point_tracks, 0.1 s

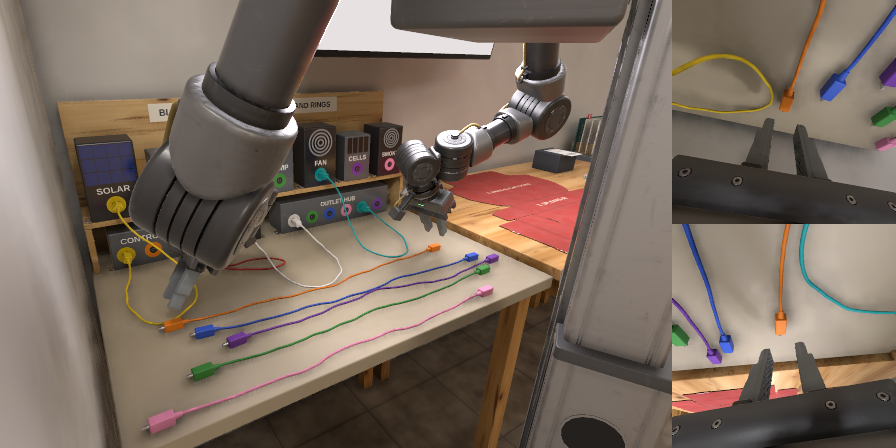R 236 9 982, 35 64 68, -73 -27 63, 28. L -269 121 685, -46 88 6, 53 33 -78, 25. Base. Camera 437, 2 -93 -38
0: (424.0, 191.9, 0.900)
1: (443.4, 229.7, 0.967)
2: (425.7, 224.2, 0.997)
10: (205.3, 232.3, 0.679)
11: (176.2, 302.6, 0.668)
12: (170.1, 289.9, 0.703)
base: (0.000, 0.000, 0.000)

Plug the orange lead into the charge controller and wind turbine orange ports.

0: (423.9, 195.1, 0.903)
1: (443.0, 232.8, 0.970)
2: (425.3, 227.3, 1.000)
10: (205.2, 236.6, 0.682)
11: (176.2, 306.1, 0.673)
12: (170.3, 294.3, 0.705)
